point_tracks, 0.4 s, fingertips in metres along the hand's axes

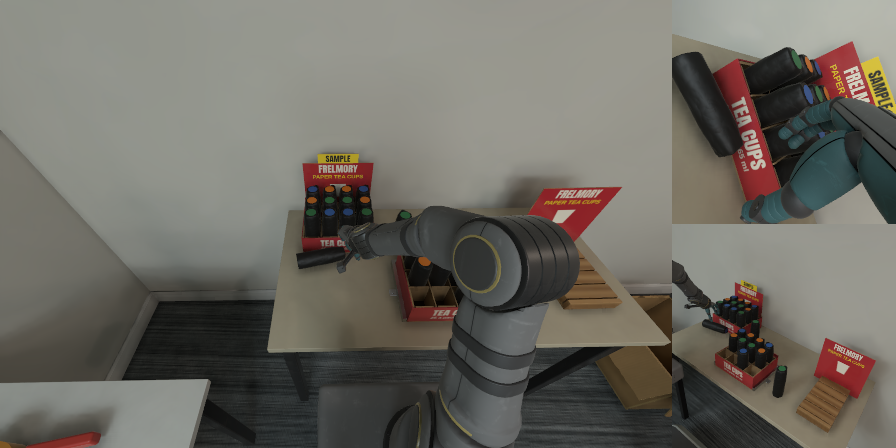R 43 67 782, 17 53 83, -47 -70 54, 64, tips 13 1 105, 18 77 105, 3 78 106. Base. Camera 1541, 0 -70 -71
0: (343.9, 224.4, 0.682)
1: (357.3, 257.4, 0.759)
2: (342.9, 235.7, 0.804)
3 thumb: (0.013, 0.001, 0.105)
4 index: (0.018, 0.077, 0.105)
5 middle: (0.003, 0.078, 0.106)
base: (0.000, 0.000, 0.000)

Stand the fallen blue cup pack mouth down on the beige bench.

0: (295.5, 231.4, 0.722)
1: (315.4, 259.3, 0.804)
2: (307.9, 235.7, 0.846)
4 index: (0.018, 0.078, 0.105)
